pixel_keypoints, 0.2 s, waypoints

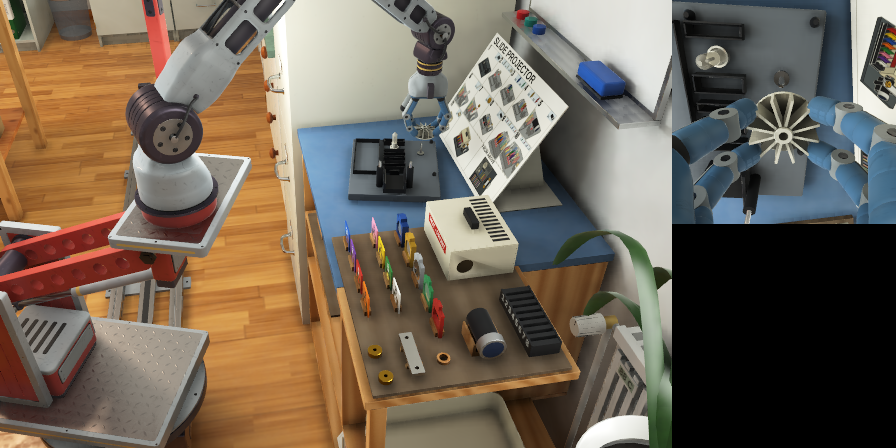R 221 -241 1645, 1 80 61, 100 -1 0, 35, tips 18 -26 146, 18 25 146, -18 25 146, -18 -26 146. Base. Camera 924, -1 -79 -61

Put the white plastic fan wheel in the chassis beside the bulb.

R589291515577357514593356515t500509497i500488497m500488496r500513496 B500500500
